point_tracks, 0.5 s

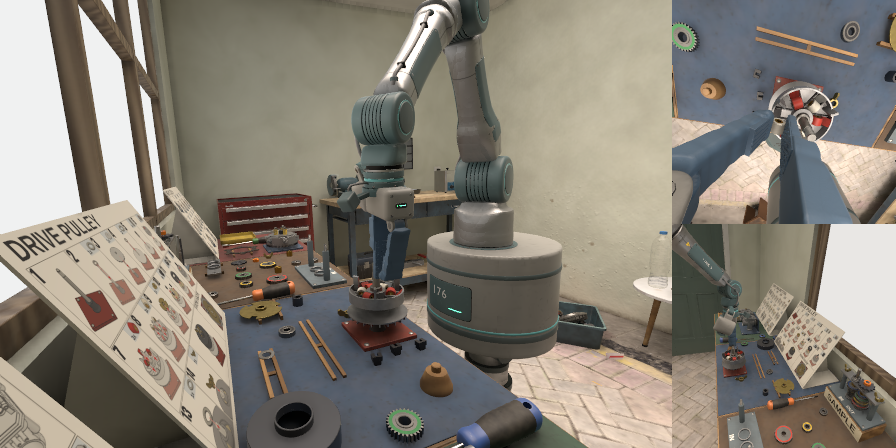R 82 82 554, 4 97 24, -29 -21 93, 15. Base. Camera 300, -5 -99 -16
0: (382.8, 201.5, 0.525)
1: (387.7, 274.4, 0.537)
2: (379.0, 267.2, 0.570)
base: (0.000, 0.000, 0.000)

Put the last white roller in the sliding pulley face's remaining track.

0: (384.1, 205.8, 0.527)
1: (388.3, 277.9, 0.541)
2: (379.1, 271.6, 0.569)
